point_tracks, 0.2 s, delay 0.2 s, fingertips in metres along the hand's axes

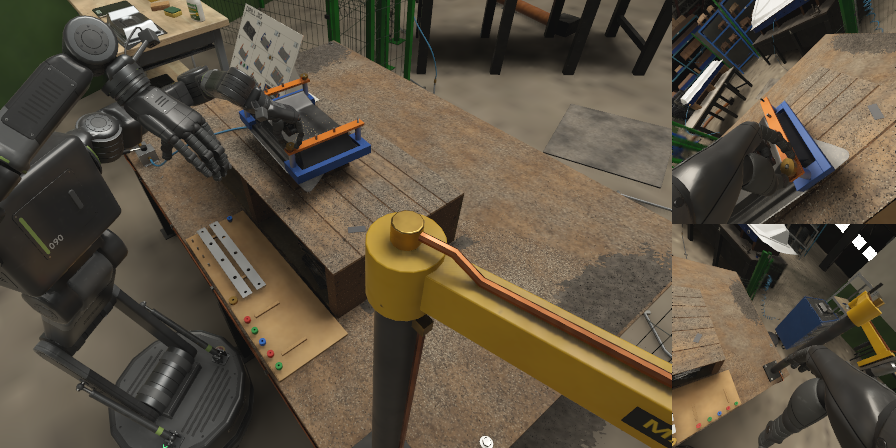R -246 -112 747, 5 69 72, 94 21 -26, 96, tips 15 -12 123, 21 106 124, 4 106 125, -13 107 122, -28 104 102. L -126 -221 1177, 5 68 73, -88 38 -29, 3, tips 2 -34 124, 28 -60 125, 7 -44 75, -9 -41 67, -21 -40 61. Base. Camera 1090, -5 -69 -73
0: (171.7, 97.0, 0.660)
1: (166.3, 153.4, 0.762)
2: (223.1, 164.8, 0.732)
3 thumb: (0.015, -0.012, 0.123)
4 index: (0.021, 0.106, 0.124)
5 middle: (0.004, 0.106, 0.125)
6 ring: (-0.013, 0.107, 0.122)
7 little: (-0.028, 0.104, 0.102)
10: (282.9, 104.1, 1.089)
11: (285.2, 144.1, 1.173)
12: (292.8, 141.4, 1.180)
13 thumb: (0.002, -0.034, 0.124)
14 index: (0.028, -0.060, 0.125)
15 middle: (0.007, -0.044, 0.075)
16 ring: (-0.009, -0.041, 0.067)
17 little: (-0.021, -0.040, 0.061)
base: (0.000, 0.000, 0.000)

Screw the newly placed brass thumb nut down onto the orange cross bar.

0: (171.8, 97.0, 0.660)
1: (166.3, 153.4, 0.762)
2: (223.1, 164.8, 0.732)
10: (282.8, 104.2, 1.089)
11: (284.1, 144.6, 1.172)
12: (293.9, 141.1, 1.181)
13 thumb: (-0.002, -0.029, 0.124)
14 index: (0.031, -0.065, 0.125)
15 middle: (0.007, -0.044, 0.076)
16 ring: (-0.009, -0.041, 0.066)
